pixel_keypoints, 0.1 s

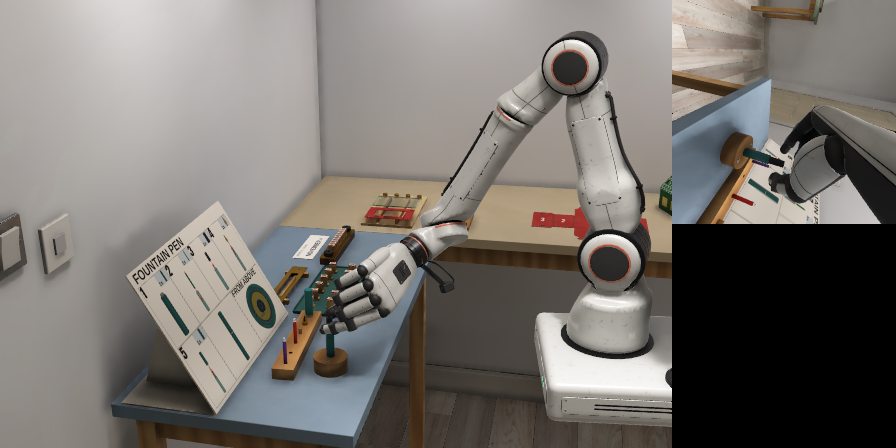R -7 185 1670, -85 45 28, -12 35 -93, 24, tips 21 36 177, 22 100 179, 9 62 105, -14 58 94, -30 55 85. Base. Camera 863, -3 -94 -35

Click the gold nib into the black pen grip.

R546587497497619501493635497t500500500i500499500m500500500r500500499l500500500 B500500500
